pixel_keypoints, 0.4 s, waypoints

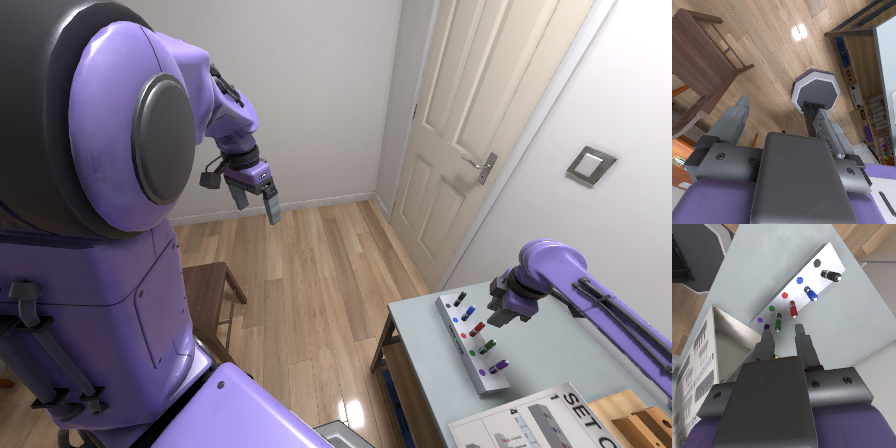R 395 223 555, 0 74 68, 45 -61 66, 32. L -185 -32 530, 0 73 68, 86 35 -37, 94. Base. Camera 758, 0 -73 -68

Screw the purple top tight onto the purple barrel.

R681578494655634493653607496 L408409499 B500500500
